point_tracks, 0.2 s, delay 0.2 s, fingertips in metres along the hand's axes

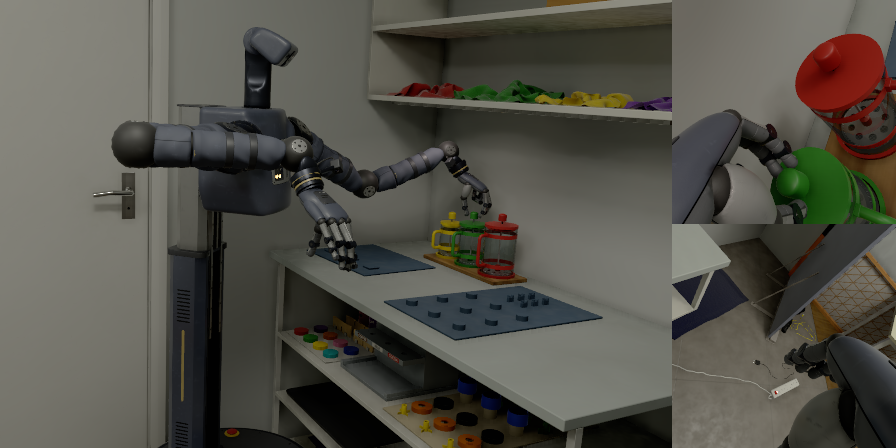R -10 66 1399, -6 98 19, 69 17 -70, 96, tips 15 -12 123, 21 106 124, 4 106 125, -13 107 122, -28 104 102. L 461 -37 2346, -6 98 19, -96 -10 25, 28, tips 15 -25 124, 24 -68 125, 6 -68 124, -10 -42 56, -22 -42 51. Base. Camera 565, 5 -98 -19
0: (333.4, 196.6, 1.377)
1: (310.5, 250.2, 1.439)
2: (350.6, 262.3, 1.358)
3 thumb: (0.015, -0.012, 0.123)
4 index: (0.021, 0.106, 0.124)
5 middle: (0.004, 0.106, 0.125)
6 ring: (-0.013, 0.107, 0.122)
7 little: (-0.028, 0.104, 0.102)
10: (476.4, 176.3, 2.324)
11: (465.7, 211.2, 2.352)
12: (480.3, 212.6, 2.340)
13 thumb: (0.015, -0.025, 0.124)
14 index: (0.024, -0.068, 0.125)
15 middle: (0.006, -0.068, 0.124)
16 ring: (-0.010, -0.042, 0.056)
17 little: (-0.022, -0.042, 0.051)
base: (0.000, 0.000, 0.000)

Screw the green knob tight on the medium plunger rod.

0: (333.5, 196.9, 1.376)
1: (310.6, 250.5, 1.439)
2: (350.7, 262.6, 1.358)
10: (476.5, 176.3, 2.323)
11: (467.9, 212.4, 2.330)
12: (478.4, 211.6, 2.360)
13 thumb: (0.015, -0.024, 0.124)
14 index: (0.024, -0.070, 0.125)
15 middle: (0.006, -0.070, 0.125)
16 ring: (-0.010, -0.041, 0.064)
17 little: (-0.022, -0.039, 0.055)
